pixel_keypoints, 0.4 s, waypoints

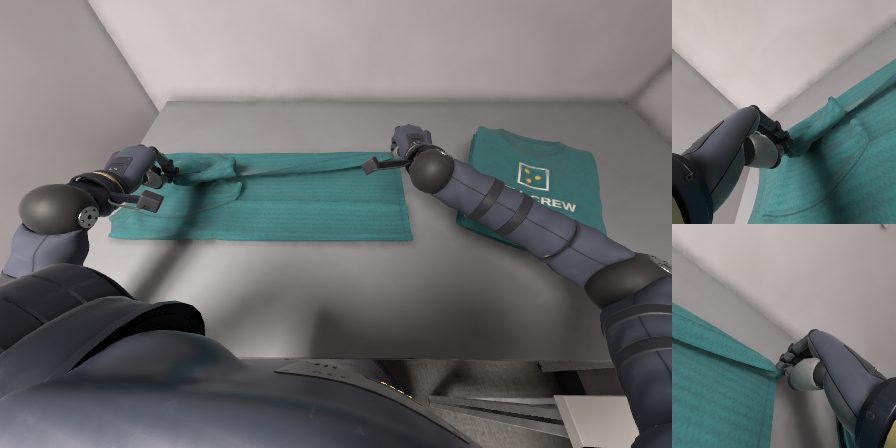R 149 -171 632, 1 11 99, 1 -99 11, 0, tips 14 56 118, 20 55 125, 2 57 125, -12 51 122, -27 53 109. L -355 -100 548, 1 11 99, -1 99 -11, 0, tips 14 -51 120, 22 -55 126, 4 -51 124, -13 -47 122, -27 -49 109. Base. Head 17 57. Camera 492, 0 -54 -84

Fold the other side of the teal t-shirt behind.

R571372514557411510557399511t506520487i499481491m503489495r500500500l500500500 L300428543341459533342447533t506475484i498524488m500508496r500500500l499499500 B500500500 E499500
